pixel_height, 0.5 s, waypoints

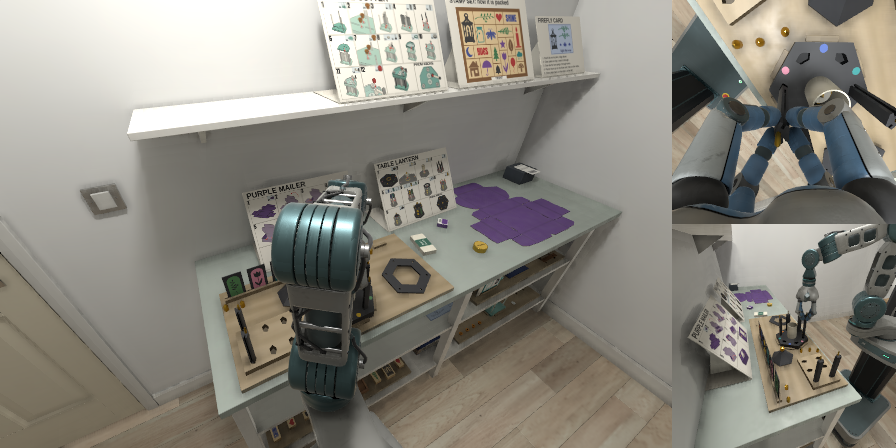R 29 571 518, 0 100 0, 73 0 68, 14, tips 0 -18 156, 16 0 156, 0 16 157, -17 0 157. Base. Camera 752, 0 58 81, 100 0 0

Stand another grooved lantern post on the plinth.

R345285169500499500486t500516491i476500486m500475484r525500485 B500500500
